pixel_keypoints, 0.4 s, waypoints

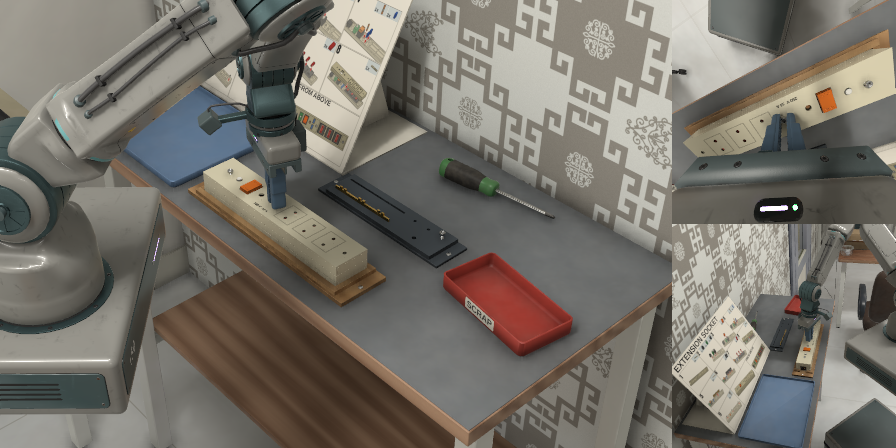R -86 -39 1528, 2 80 60, -35 -56 75, 8. Base. Camera 951, -1 -80 -60

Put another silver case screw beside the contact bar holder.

R435344496443456497438445493 B500500500
